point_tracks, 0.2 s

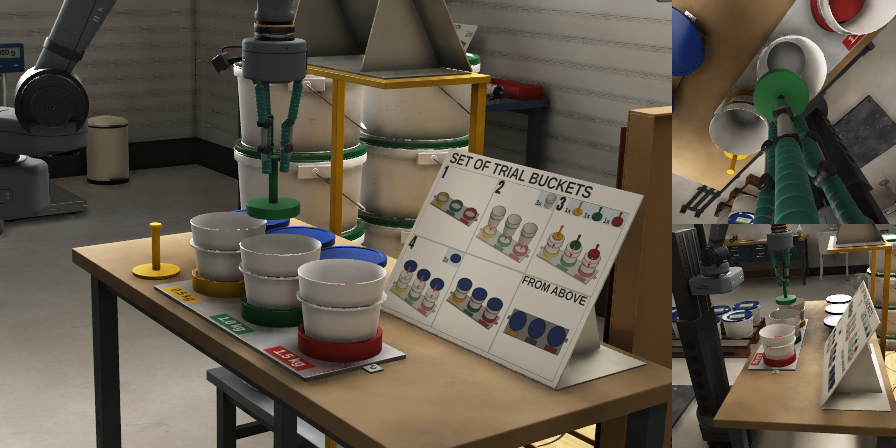R -101 -97 1804, -2 97 25, 46 24 -86, 20. Base. Camera 606, 2 -97 -25
0: (272.9, 88.2, 1.774)
1: (267.2, 160.2, 1.821)
2: (277.4, 164.9, 1.787)
base: (0.000, 0.000, 0.000)

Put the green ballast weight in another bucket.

0: (278.9, 115.0, 1.763)
1: (275.9, 188.1, 1.802)
2: (281.0, 190.7, 1.784)
